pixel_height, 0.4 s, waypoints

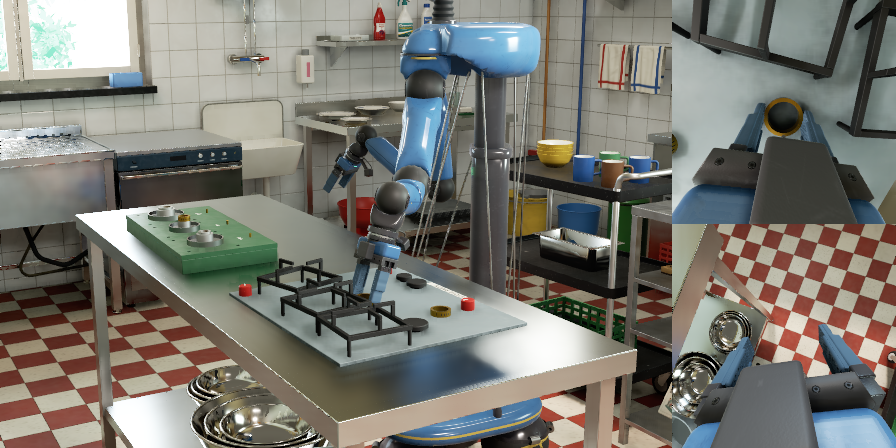R -9 615 3247, -48 82 30, 52 0 85, 94. L 60 625 1989, -27 94 -21, -62 0 78, 52. Base. Camera 650, 0 23 97, 100 1 0

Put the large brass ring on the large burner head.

R334185035 L365286043500500500490 B500500500
